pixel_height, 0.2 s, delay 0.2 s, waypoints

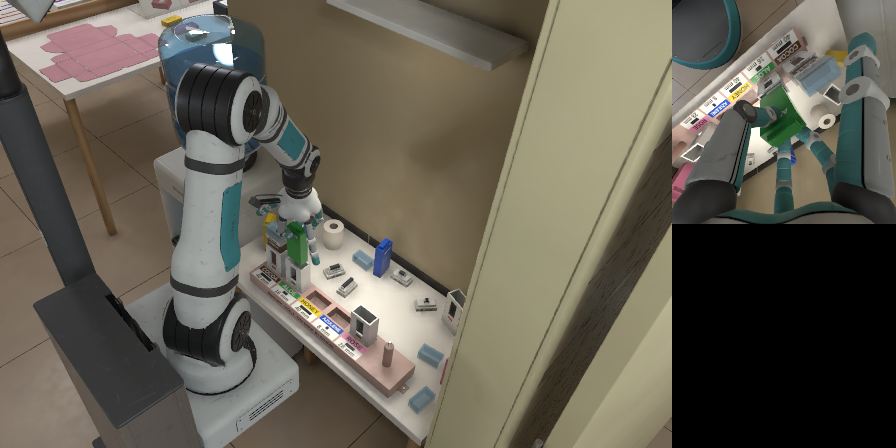R -67 953 1011, -4 98 18, 69 -10 71, 22, tips 0 -20 147, 99 -33 140, 11 15 146, -11 15 145, -96 -31 143. Base. Camera 1185, 2 68 74, 100 -3 0

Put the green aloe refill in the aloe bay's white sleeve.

R297233216500500500486t500513493i500500500m496490495r503491496l495499497 B500500500
